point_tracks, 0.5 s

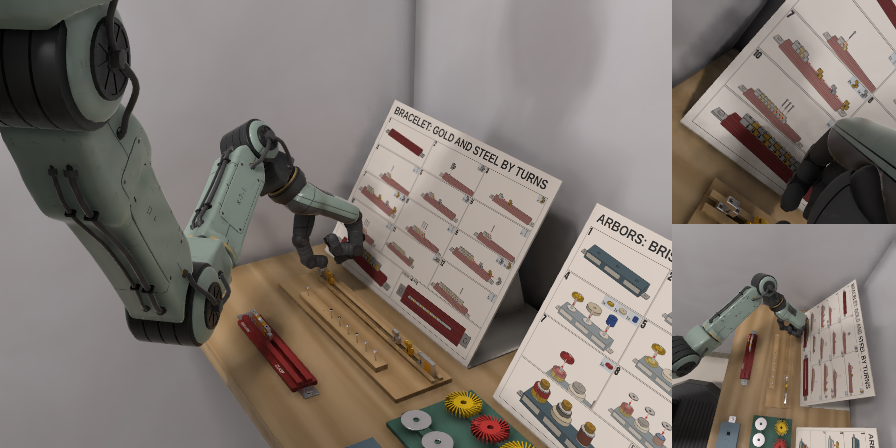R -6 71 1432, 9 94 32, 92 -20 34, 2, tips 22 41 129, 24 72 131, 8 52 90, -13 49 80. Camera 756, -2 -89 -45
0: (325.1, 197.1, 1.393)
1: (325.3, 267.3, 1.428)
2: (337.7, 264.3, 1.436)
3: (0.022, 0.041, 0.129)
4: (0.024, 0.072, 0.131)
5: (0.008, 0.052, 0.090)
6: (-0.013, 0.049, 0.080)

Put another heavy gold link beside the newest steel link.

0: (325.8, 198.8, 1.395)
1: (326.2, 268.6, 1.430)
2: (338.4, 265.6, 1.438)
4: (0.024, 0.072, 0.130)
5: (0.008, 0.053, 0.089)
